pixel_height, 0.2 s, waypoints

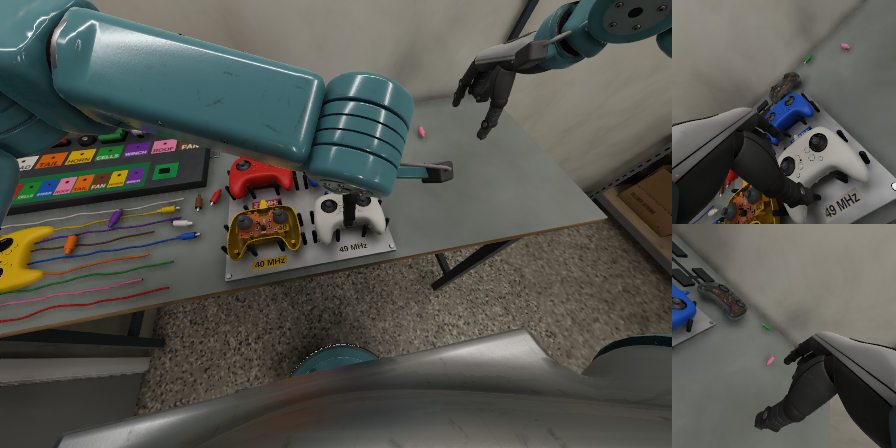R 248 256 385, 0 100 0, -20 0 98, 56, tips 15 -1 124, 15 95 126, 6 43 74. L 7 310 233, 1 100 -3, 25 -3 -97, 56, tips 15 1 124, 15 -95 125, 6 -44 74. Base. Camera 399, 0 86 51, 100 0 0

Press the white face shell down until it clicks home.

R469114142500500500499t500500500i500500500m500500499 L350211092494502499499t500500500i500500500m500501500 B500501500
